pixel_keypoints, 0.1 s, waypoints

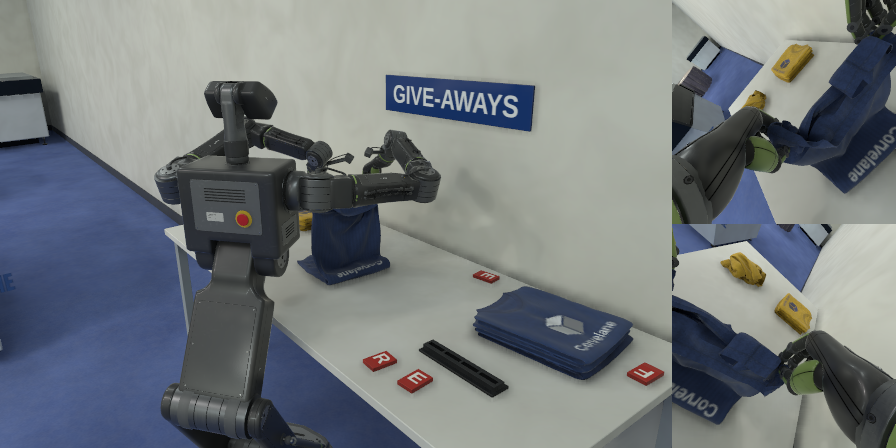R 131 -118 1961, 3 93 36, -59 -27 76, 0, tips 15 52 119, 24 60 126, 3 58 124, -12 53 122, -28 54 109. L -57 -64 1846, 4 94 33, 28 31 -91, 0, tips 14 -48 120, 22 -63 126, 3 -63 126, -12 -54 122, -27 -56 109. Base. Camera 828, -3 -94 -34

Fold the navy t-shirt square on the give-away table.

R542407486544458486541456486t506528481i495474488m501488494r500500500l500501500 L486426485489480485487478485t506469480i497528488m501516493r500500500l499499500 B500500500
